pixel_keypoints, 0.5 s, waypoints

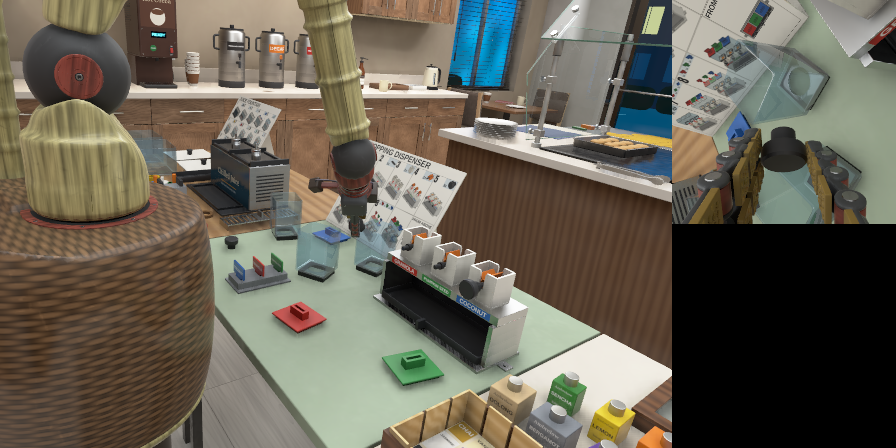R 46 -4 1139, 5 43 90, -5 90 -42, 36. Base. Camera 1337, 8 -93 -36

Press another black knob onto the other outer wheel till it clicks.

R530517403542519411550548416 B500500500
